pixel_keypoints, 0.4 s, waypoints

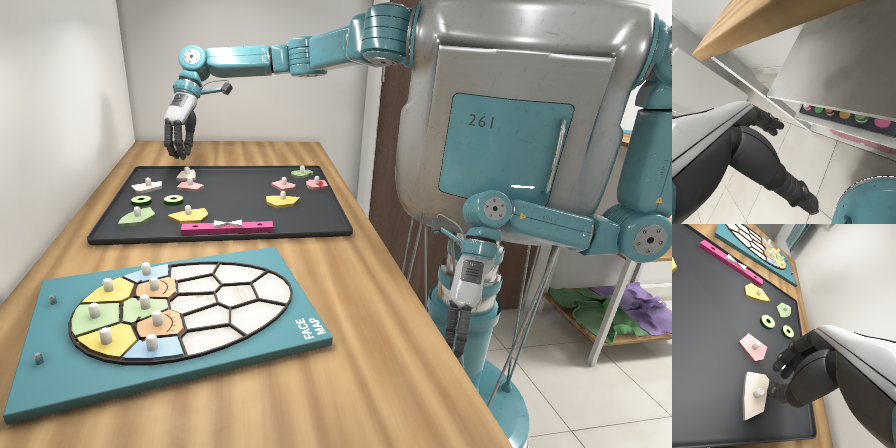R -373 -176 1074, -6 91 41, -25 39 -89, 18, tips 15 30 125, 24 63 125, 7 63 125. L 221 190 816, -2 85 53, 31 -50 81, 96, tips 15 12 123, 21 -106 124, 4 -106 125. Base. Camera 1181, 6 -91 -42

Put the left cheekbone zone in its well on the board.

R345319510355390514345397508t500500500i500500500m500500500 L627574502620621501614683501 B500500500
